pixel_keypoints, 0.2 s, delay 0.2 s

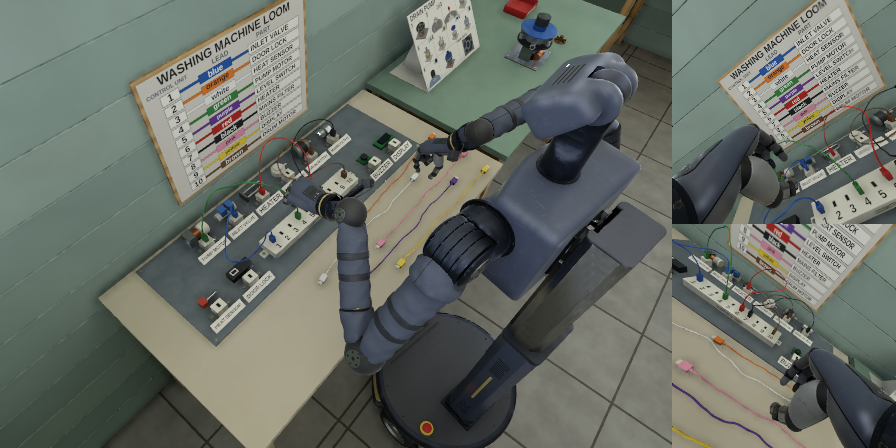R 267 -157 1376, -8 65 76, -81 -49 33, 15, tips 15 25 125, 15 68 125, 6 44 75, -10 40 67, -21 39 60. L -97 -64 1185, -35 23 91, 68 73 8, 15, tips 15 -26 124, 15 -69 126, 6 -43 74, -10 -40 66, -21 -39 60. Base. Camera 1194, 3 -58 -81

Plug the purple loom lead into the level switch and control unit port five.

R597374500594426499581416501t500500500i500500500m500500500r500500500l500500500 L476442500466468499458456500t500500500i500500500m500499499r500500500l500500500 B454496600
